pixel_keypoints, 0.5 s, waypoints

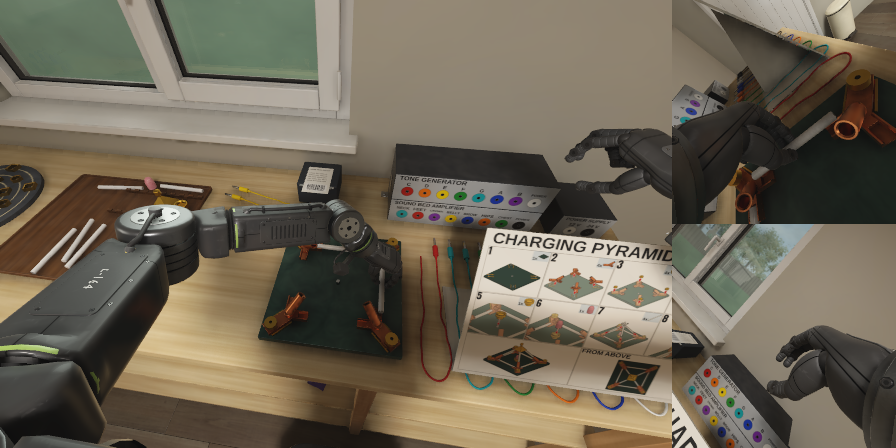R 349 -77 416, -19 5 98, -22 -98 1, 28, tips 13 19 105, 20 59 105, 5 60 105, -8 34 55, -18 33 50. L 105 130 662, 0 67 74, -99 -8 8, 8, tips 13 -29 105, 20 -49 106, 6 -49 105, -9 -35 48, -18 -35 44. Base. Head 8 48. Camera 630, 0 -67 -74

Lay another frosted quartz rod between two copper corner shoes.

R857378499746443500739394500t500500500i500499500r500500499l500500500 L548542514537587514546588515t502490497i499505499m500504498r500501501l500500500 B500500500 E501500
